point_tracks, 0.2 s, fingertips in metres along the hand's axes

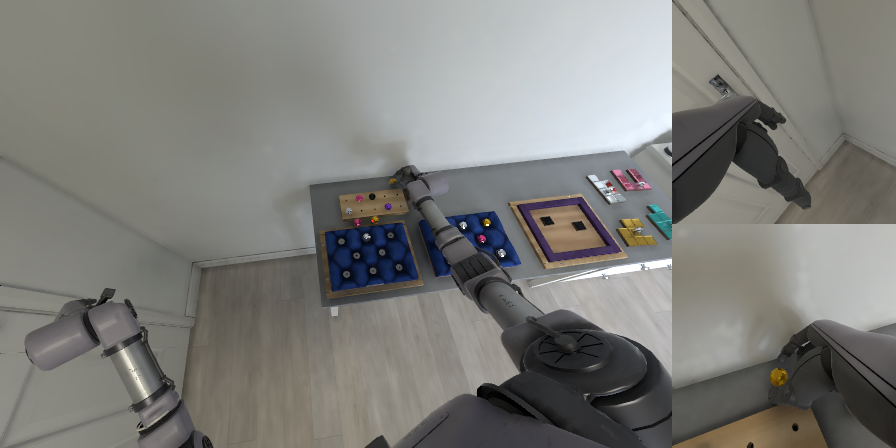R 244 -178 951, -55 18 81, 45 -75 48, 22, tips 15 21 125, 23 72 126, 5 43 74, -11 40 66, -27 38 59. L -581 225 596, -5 32 94, 97 25 -3, 96, tips 15 12 123, 26 -105 124, 5 -106 125, -16 -106 122, -40 -102 103. Base. Camera 802, 0 -45 -89
0: (419.3, 168.6, 0.854)
1: (392.7, 182.9, 0.941)
2: (396.1, 176.1, 0.961)
3 thumb: (0.015, 0.021, 0.125)
4 index: (0.023, 0.072, 0.126)
5 middle: (0.005, 0.043, 0.074)
6 ring: (-0.011, 0.040, 0.066)
7 little: (-0.027, 0.038, 0.059)
10: (58.8, 312.6, 0.483)
11: (130.0, 316.6, 0.594)
12: (87.7, 304.7, 0.598)
13 thumb: (0.015, 0.012, 0.123)
14 index: (0.026, -0.105, 0.124)
15 middle: (0.005, -0.106, 0.125)
16 ring: (-0.016, -0.106, 0.122)
17 little: (-0.040, -0.102, 0.103)
base: (0.000, 0.000, 0.000)

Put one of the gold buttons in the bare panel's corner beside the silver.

0: (418.6, 170.0, 0.861)
1: (392.7, 183.4, 0.950)
2: (395.3, 178.0, 0.966)
3 thumb: (0.015, 0.026, 0.125)
4 index: (0.022, 0.064, 0.126)
5 middle: (0.005, 0.044, 0.074)
7 little: (-0.027, 0.037, 0.059)
10: (58.7, 312.7, 0.483)
11: (129.9, 316.7, 0.594)
12: (87.7, 304.8, 0.598)
